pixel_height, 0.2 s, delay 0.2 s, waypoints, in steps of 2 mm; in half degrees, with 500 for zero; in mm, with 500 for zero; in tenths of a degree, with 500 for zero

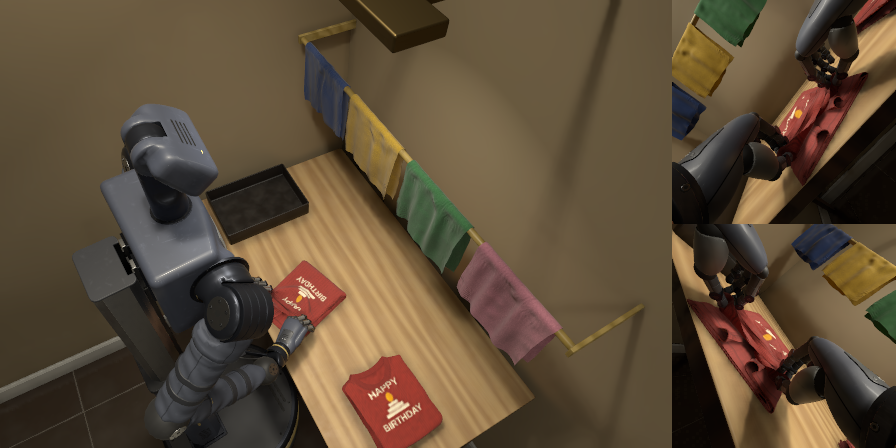R -46 1418 640, 40 82 41, 23 -52 82, 0, tips 17 44 122, 21 58 125, 4 57 125, -13 53 122, -28 55 109. L -163 1418 744, 40 82 40, -83 52 -22, 0, tips 16 -44 122, 21 -57 125, 4 -56 124, -13 -52 122, -28 -54 109. Base. Camera 2248, 3 81 59, 100 -4 0

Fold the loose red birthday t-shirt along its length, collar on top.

R300327415500500501500t500509497i500492497m500497499r500500500l500501500 L265296416499500501500t500492497i499508497m500502499r500499500l500499500 B500500500
